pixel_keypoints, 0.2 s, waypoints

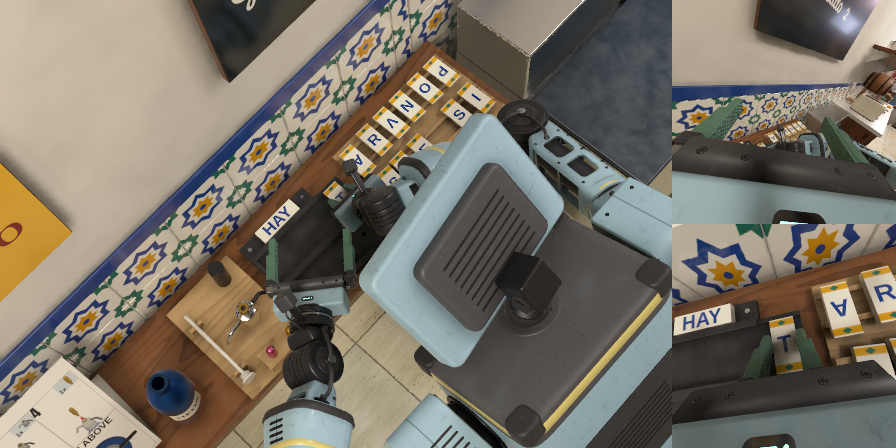R 11 -56 2024, -39 -15 91, 69 -70 18, 34. L -41 30 1591, -3 -88 47, 97 -13 -18, 110. Base. Camera 1887, -12 -35 -93

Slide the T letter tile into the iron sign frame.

R524477499488482498512447499 L475631500 B500500500
